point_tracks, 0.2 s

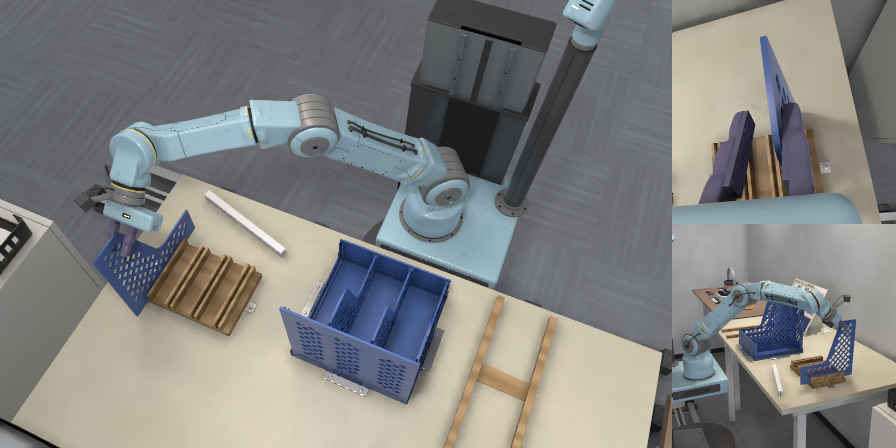R -428 40 1146, -30 94 16, -91 -33 23, 24. Base. Camera 1252, -1 -51 -86
0: (127.9, 184.7, 1.127)
1: (121.8, 247.9, 1.141)
2: (102.8, 240.1, 1.151)
base: (0.000, 0.000, 0.000)

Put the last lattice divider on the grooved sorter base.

0: (127.6, 186.2, 1.128)
1: (121.5, 249.4, 1.142)
2: (102.6, 241.6, 1.152)
